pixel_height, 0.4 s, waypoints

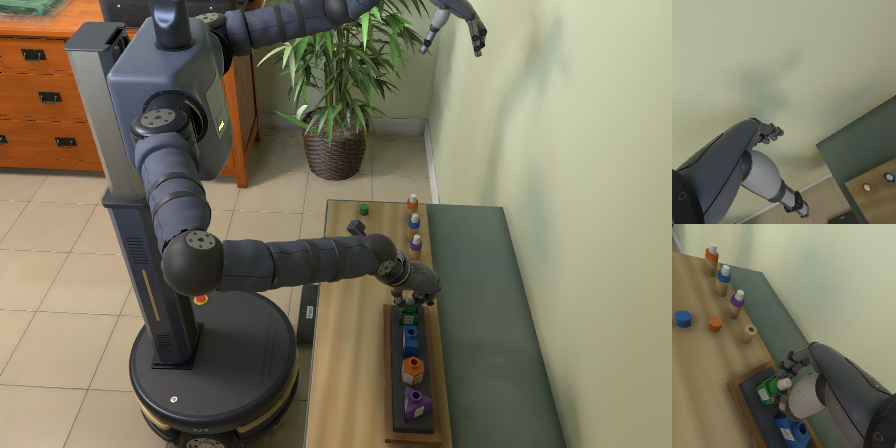R 164 881 758, 0 100 0, 88 0 47, 20, tips 15 29 124, 24 65 125, 6 64 125, -10 42 56, -22 41 52. L 257 534 1175, 0 100 0, -100 0 3, 96, tips 15 12 123, 21 -106 124, 4 -106 125, -13 -107 122, -28 -104 102. Base. Camera 985, 1 66 75, 100 -2 0

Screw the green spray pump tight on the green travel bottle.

R409301103500564500485t502511497i499495499m500493498r500501499l500500500 L450049450 B500500500
